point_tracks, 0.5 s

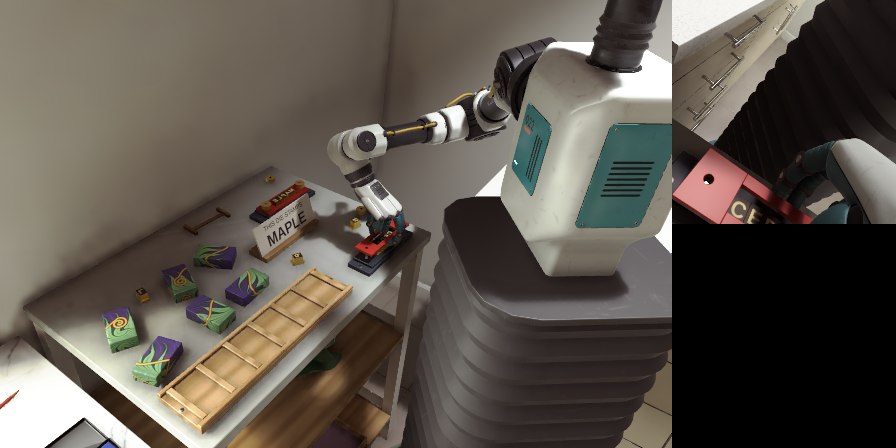R 110 24 1264, -3 81 58, 80 37 -48, 41, tips 16 19 124, 24 75 125, 6 75 125, -10 43 56, -22 42 51. Base. Camera 1654, 4 -82 -58
0: (386.5, 189.6, 1.194)
1: (371.2, 228.3, 1.278)
2: (393.0, 238.2, 1.249)
3: (0.016, 0.019, 0.124)
4: (0.024, 0.075, 0.125)
5: (0.006, 0.075, 0.125)
6: (-0.010, 0.043, 0.056)
7: (-0.022, 0.042, 0.051)
base: (0.000, 0.000, 0.000)

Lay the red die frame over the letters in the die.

0: (386.1, 194.8, 1.201)
1: (373.5, 234.1, 1.282)
2: (389.8, 241.6, 1.260)
3: (0.017, 0.039, 0.120)
4: (0.024, 0.066, 0.124)
5: (0.006, 0.064, 0.122)
6: (-0.011, 0.042, 0.056)
7: (-0.021, 0.041, 0.051)
